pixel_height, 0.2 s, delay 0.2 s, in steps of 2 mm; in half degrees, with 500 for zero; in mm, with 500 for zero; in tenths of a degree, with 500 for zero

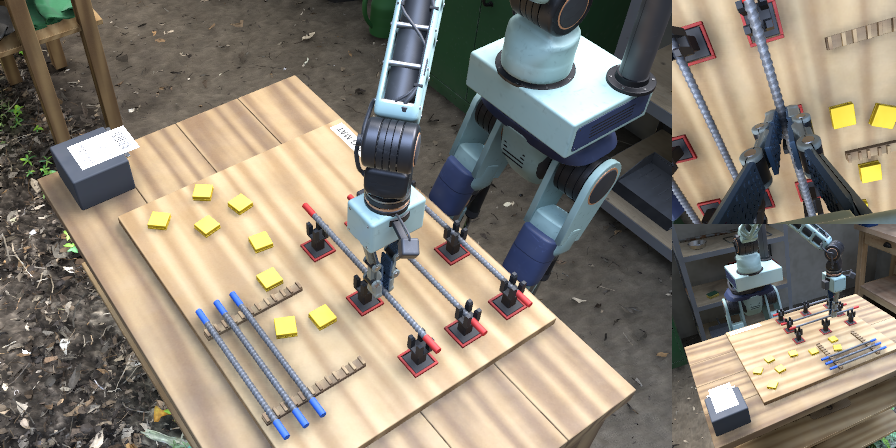R 72 934 740, 0 100 0, -83 0 -57, 9. Base. Camera 1893, 0 73 68, 100 0 0

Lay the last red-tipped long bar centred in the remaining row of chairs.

R379290468501499501491 B500500500
